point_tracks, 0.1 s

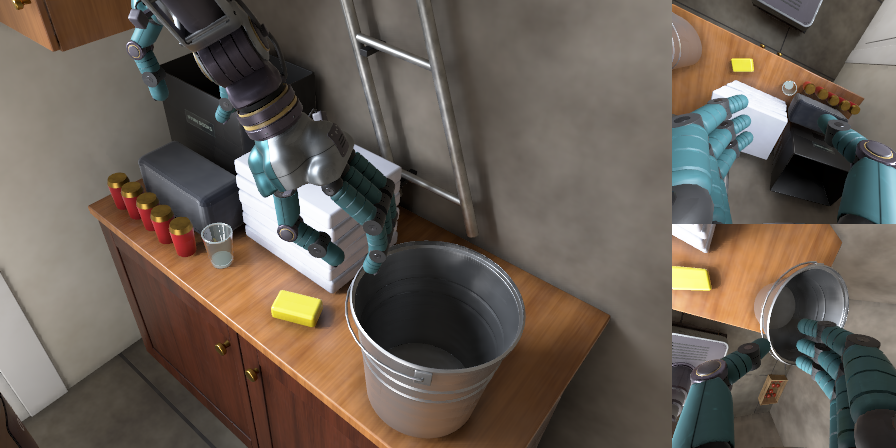R 27 36 868, 46 74 49, 85 -21 -48, 45, tips 0 -38 232, 37 35 234, 0 35 234, -37 35 234. L -256 -238 1002, 0 76 65, -95 -20 23, 118, tips 0 75 232, 37 -72 235, 0 -72 235, -37 -72 235. Camera 934, 0 -76 -66
0: (315.8, 187.0, 0.809)
1: (334.4, 249.9, 0.883)
2: (370.3, 242.1, 0.852)
3: (0.000, -0.038, 0.232)
4: (0.037, 0.035, 0.234)
5: (0.000, 0.035, 0.234)
6: (-0.037, 0.035, 0.234)
10: (182.1, 26.5, 0.923)
11: (160.7, 86.6, 1.018)
12: (228.5, 97.6, 0.985)
13: (0.000, 0.075, 0.232)
14: (0.037, -0.072, 0.235)
15: (0.000, -0.072, 0.235)
16: (-0.037, -0.072, 0.235)

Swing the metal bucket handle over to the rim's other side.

0: (315.3, 195.3, 0.819)
1: (333.8, 256.8, 0.893)
2: (369.2, 249.4, 0.862)
10: (182.2, 26.6, 0.924)
11: (160.6, 86.6, 1.018)
12: (228.7, 97.7, 0.986)
